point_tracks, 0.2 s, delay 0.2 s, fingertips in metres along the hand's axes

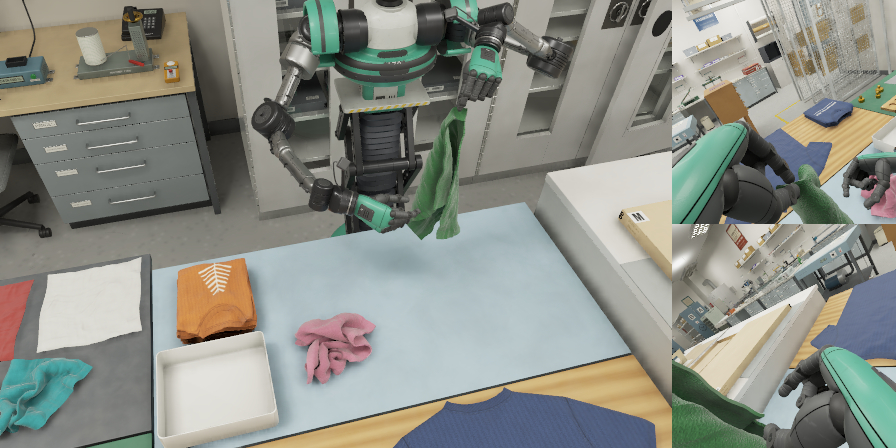R 182 -44 1351, 85 -14 50, 47 62 -62, 19, tips 15 23 124, 16 70 125, 6 43 74, -10 40 66, -21 40 59. L 286 -270 1253, -31 85 43, 6 -44 90, 0, tips 17 -39 123, 18 -54 124, 6 -45 63, -10 -42 56, -22 -41 51. Base. Camera 2077, -1 -70 -71
0: (368.9, 211.5, 1.291)
1: (404.8, 200.3, 1.363)
2: (413.6, 209.8, 1.339)
3 thumb: (0.015, 0.023, 0.124)
4 index: (0.016, 0.070, 0.125)
5 middle: (0.006, 0.043, 0.074)
6 ring: (-0.010, 0.040, 0.066)
7 little: (-0.021, 0.040, 0.059)
10: (482.9, 52.5, 1.201)
11: (460.0, 103.2, 1.262)
12: (461.2, 105.4, 1.244)
13 thumb: (0.017, -0.039, 0.123)
14 index: (0.018, -0.054, 0.124)
15 middle: (0.006, -0.045, 0.063)
16 ring: (-0.010, -0.042, 0.056)
17 little: (-0.022, -0.041, 0.051)
base: (0.000, 0.000, 0.000)

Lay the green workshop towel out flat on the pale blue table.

0: (377.5, 213.1, 1.296)
1: (412.5, 201.8, 1.369)
2: (420.6, 210.0, 1.348)
3 thumb: (0.015, 0.026, 0.124)
4 index: (0.016, 0.065, 0.125)
5 middle: (0.006, 0.043, 0.073)
6 ring: (-0.010, 0.041, 0.066)
7 little: (-0.021, 0.039, 0.059)
10: (483.0, 52.5, 1.201)
11: (460.0, 103.2, 1.262)
12: (461.3, 105.3, 1.244)
13 thumb: (0.017, -0.057, 0.116)
14 index: (0.020, -0.038, 0.117)
16 ring: (-0.011, -0.043, 0.056)
17 little: (-0.021, -0.041, 0.051)
